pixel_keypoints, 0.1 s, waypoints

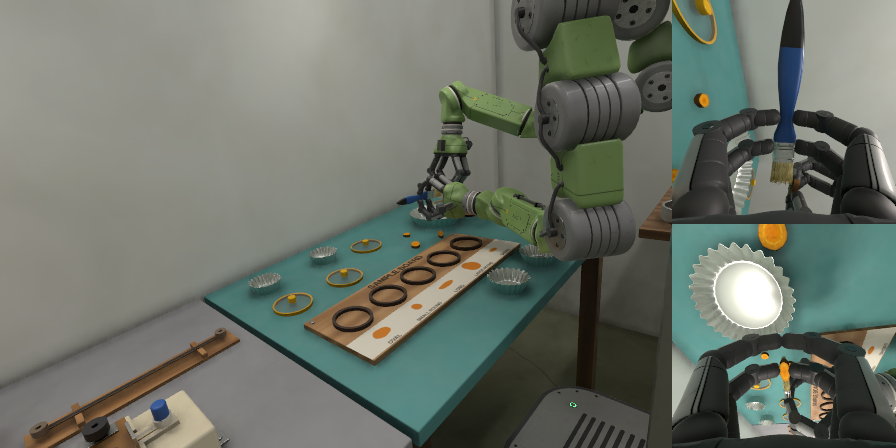R 333 -112 1138, -2 98 19, 58 16 -80, 0, tips 18 -8 130, 18 5 130, -18 12 130, -18 -12 131. L 242 -79 1083, -63 -16 76, -10 -95 -28, 10, tips 18 15 130, 18 -11 130, -18 -18 130, -18 19 130. Base. Camera 413, -15 -94 -30

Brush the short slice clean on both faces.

R613381500t500502499i500498499m500498499r500503498 L623462508586450509587461506t500495497i497510494m496509496r496490495 B500500500
